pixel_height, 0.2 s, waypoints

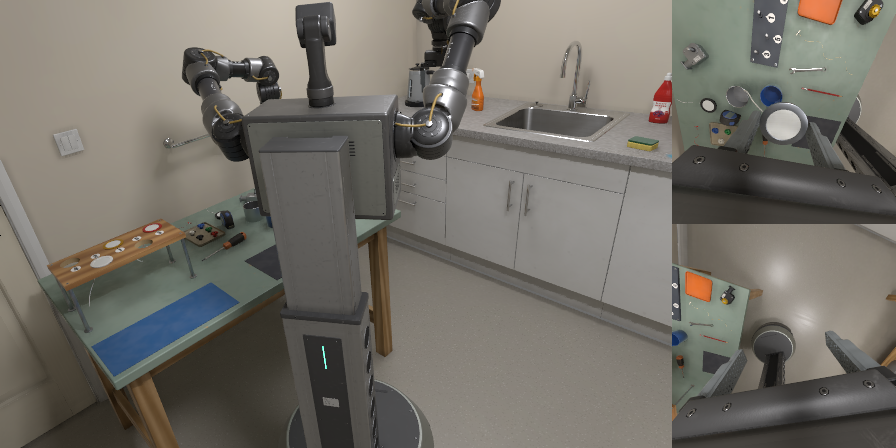R 321 355 1560, 0 100 0, 97 0 -24, 110. L -276 540 1677, 1 100 0, 68 0 -74, 64. Base. Camera 870, -5 47 88, 100 10 0

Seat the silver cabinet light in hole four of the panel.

R441087515500500500500 L265142350500501501489 B500500500
